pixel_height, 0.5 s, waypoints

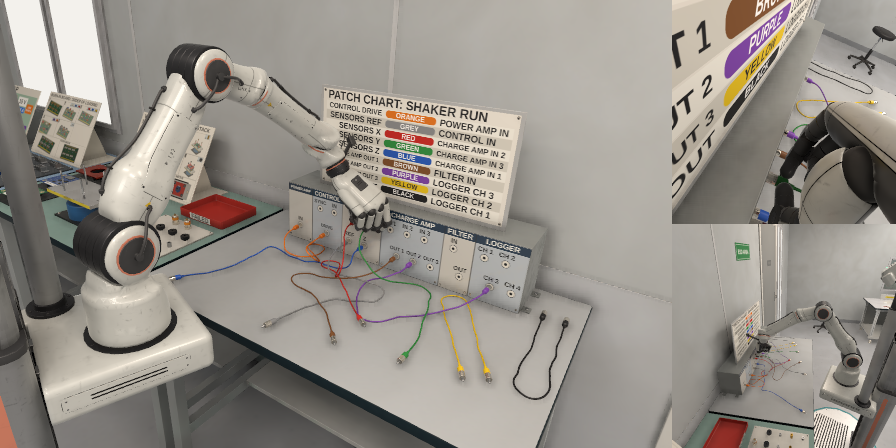R 109 586 1263, 8 96 27, 80 10 -59, 0, tips 23 52 154, 26 81 157, 9 64 89, -15 61 79, -32 59 73. Base. Camera 705, 1 41 91, 100 -3 0

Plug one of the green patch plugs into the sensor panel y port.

R367229118501501500509t501494500i499506499m500499508r501497509l501499505 B500500500
